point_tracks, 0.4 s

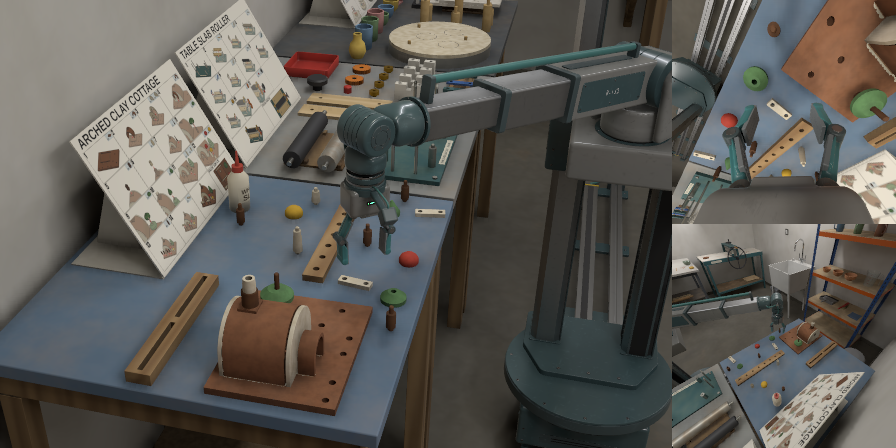R 48 47 1546, 0 86 51, -91 21 -35, 67. Base. Camera 942, 0 -86 -51
0: (364.0, 189.2, 1.484)
1: (385.5, 244.9, 1.561)
2: (340.0, 256.1, 1.531)
base: (0.000, 0.000, 0.000)

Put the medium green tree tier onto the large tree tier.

0: (393.5, 214.7, 1.524)
1: (414.8, 270.1, 1.594)
2: (368.0, 277.4, 1.575)
